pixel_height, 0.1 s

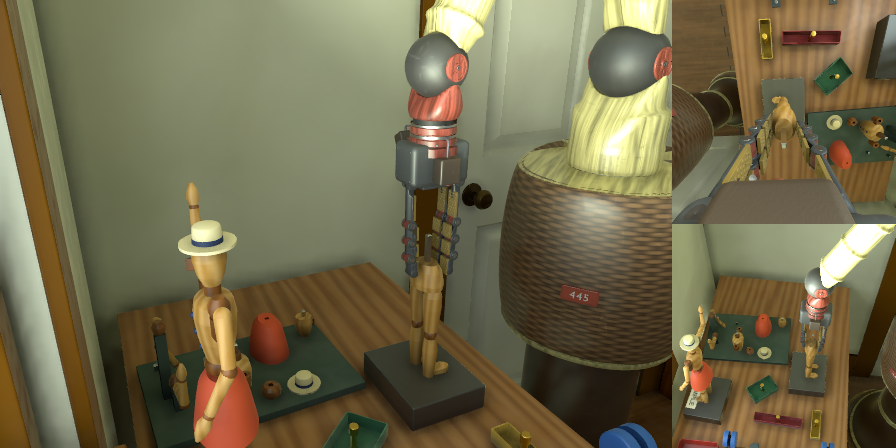R 131 345 748, 0 100 -1, -91 0 -41, 38. Base. Camera 577, 0 36 93, 100 1 0

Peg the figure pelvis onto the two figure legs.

R426260229500500500515 B500500500
